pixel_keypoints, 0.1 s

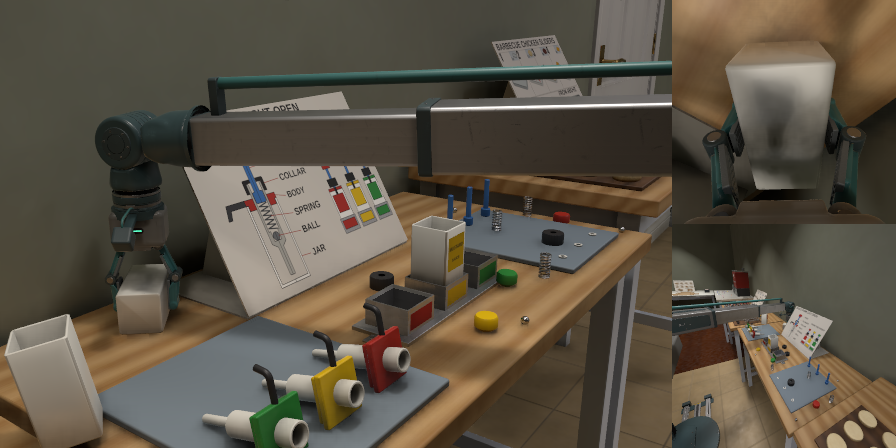R -266 107 1016, 1 96 29, -100 4 -8, 61. Base. Camera 425, -1 -96 -29

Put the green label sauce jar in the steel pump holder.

R303490500326611498296613502
